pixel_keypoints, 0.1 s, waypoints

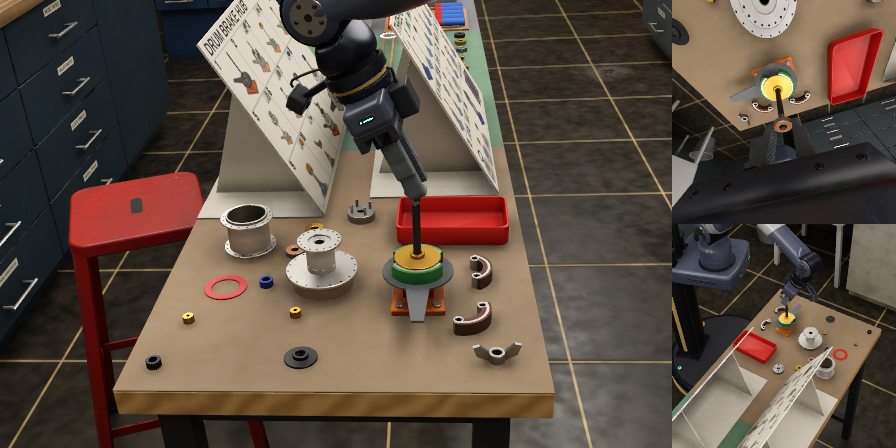R 89 -50 941, 47 79 38, 13 -49 86, 24. Camera 573, -7 -87 -48

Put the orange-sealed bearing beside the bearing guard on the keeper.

R532387536578519546579506523
